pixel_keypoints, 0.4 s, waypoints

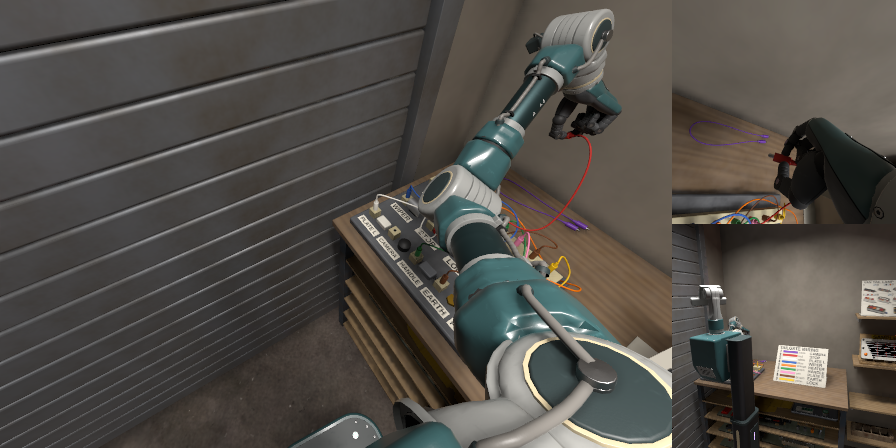R 488 -178 613, 3 73 68, 98 -14 10, 1, tips 16 35 106, 19 57 108, 6 46 63, -10 43 55, -22 42 50. Base. Head -25 52. Camera 1492, 0 -61 -79

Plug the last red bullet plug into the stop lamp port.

R714270499708367451711365455t502508496i501491495m500499500r500500500l500500500 B500500500 E500500
